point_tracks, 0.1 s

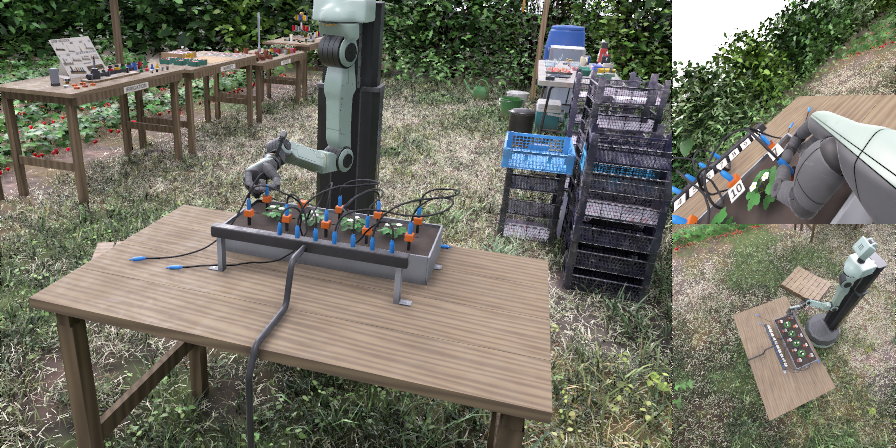R -213 -99 1829, 40 66 -63, -91 19 -38, 0, tips 24 43 128, 25 67 131, 8 54 76, -14 52 68. Base. Camera 1507, 3 -93 -38
0: (254.3, 167.8, 1.904)
1: (269.5, 190.5, 1.832)
2: (263.4, 191.7, 1.825)
3: (0.024, 0.043, 0.128)
4: (0.025, 0.067, 0.131)
5: (0.008, 0.054, 0.076)
6: (-0.014, 0.052, 0.068)
base: (0.000, 0.000, 0.000)

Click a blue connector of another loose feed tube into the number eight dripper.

0: (254.8, 171.9, 1.910)
1: (270.2, 194.9, 1.840)
2: (264.1, 196.2, 1.832)
3: (0.025, 0.067, 0.114)
4: (0.030, 0.043, 0.114)
5: (0.008, 0.053, 0.076)
